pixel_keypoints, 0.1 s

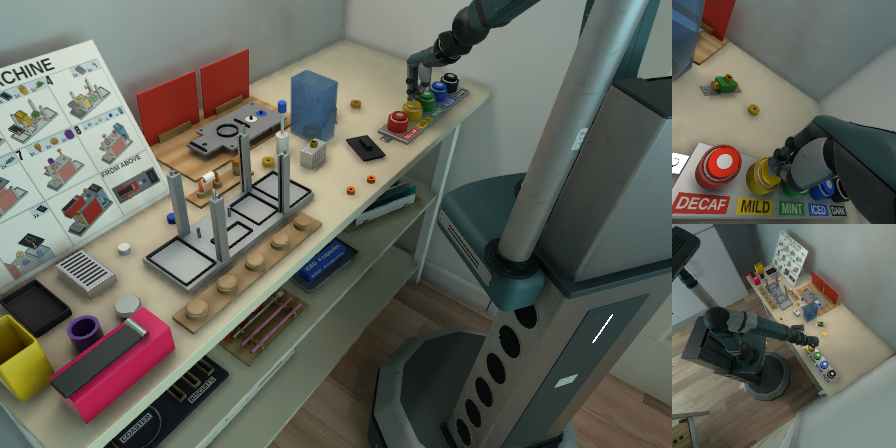R 194 -314 1214, -7 74 66, -48 -61 63, 0, tips 15 47 120, 26 50 126, 4 49 125. Base. Camera 1471, 7 -74 -66

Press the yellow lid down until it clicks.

R587235500581311498574303502t498496501i500500500m500502501 B500500500
